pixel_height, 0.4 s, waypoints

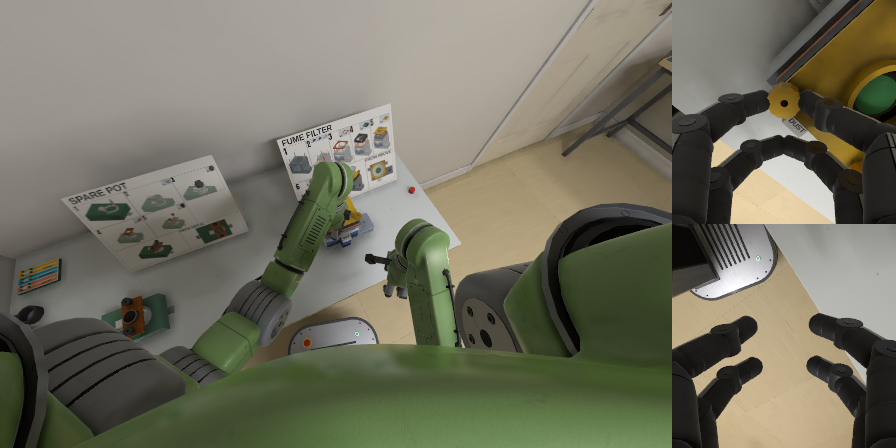R 156 676 171, 0 100 0, 16 0 99, 37, tips 18 -27 146, 18 26 147, -18 26 146, -18 -26 146. L -8 701 331, 0 100 0, 35 0 94, 17, tips 19 16 145, 18 -17 146, -18 -4 142, -18 5 142. Base. Camera 859, 0 89 45, 100 0 0

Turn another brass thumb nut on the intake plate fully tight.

R392278184499500499501t500499501i500500500m500499500r500501500 L332229159500508500485t499464477i500549464m500537469r500463470 B500500500
